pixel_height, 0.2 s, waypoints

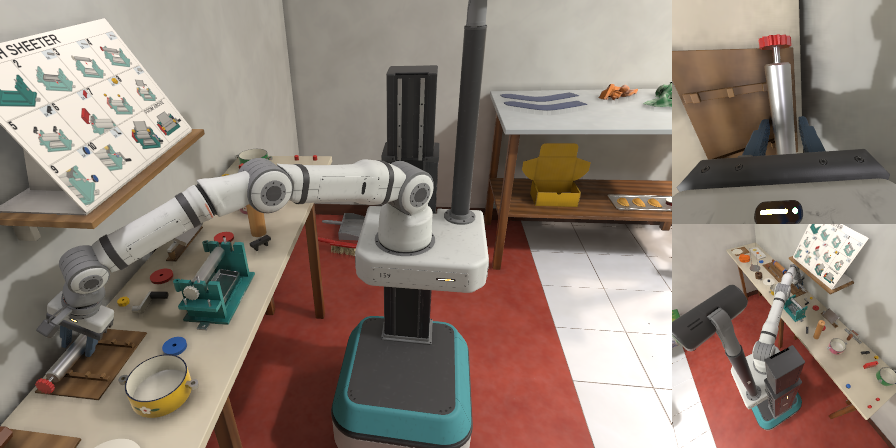R -582 679 705, -41 91 8, -90 -42 15, 41. Base. Camera 713, -3 51 86, 100 6 0

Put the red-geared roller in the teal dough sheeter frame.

R077344034 B500500500
